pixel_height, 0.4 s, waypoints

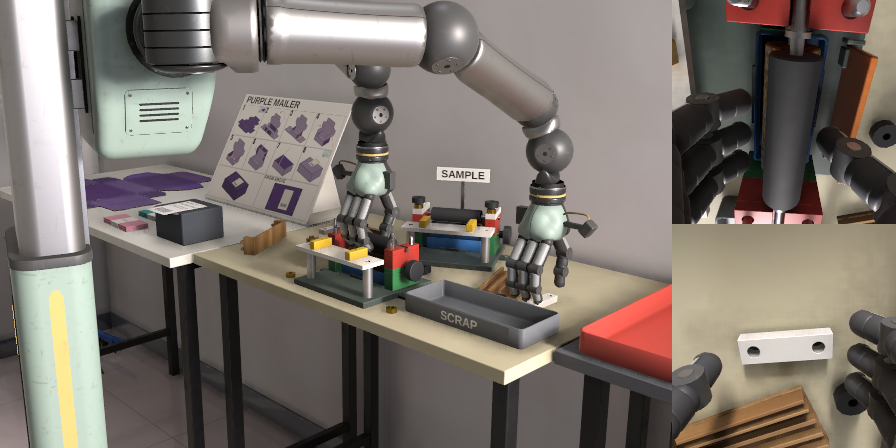R 352 448 1310, 0 100 -1, -74 0 -67, 82, tips 0 -51 145, 23 49 146, 0 49 147, -23 49 147. L 63 396 1445, 0 100 0, 74 1 67, 42, tips 0 31 145, 23 -29 146, 0 -29 147, -23 -29 146. Base. Camera 485, 0 25 97, 100 1 0

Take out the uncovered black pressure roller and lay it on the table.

R542284037501500500502i500500500m500500500r500500500 L371236089500500499499t500500500i500500500m500500500r500500500 B499500500
